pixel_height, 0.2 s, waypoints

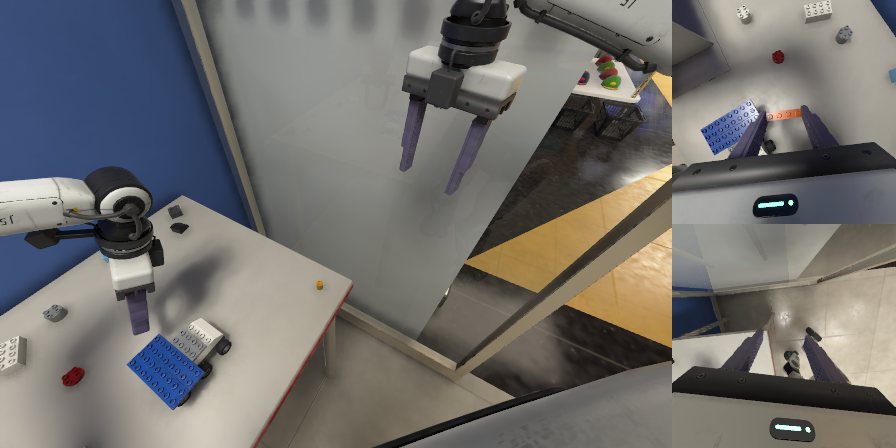R 153 258 354, 0 100 0, 71 0 -71, 76. L -374 473 215, -31 93 -22, -59 0 81, 63. Base. Head -15 47. Camera 566, 0 73 68, 100 0 0

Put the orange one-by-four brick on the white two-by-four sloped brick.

R428172308 L158316092500482500490 B500500500 E501500
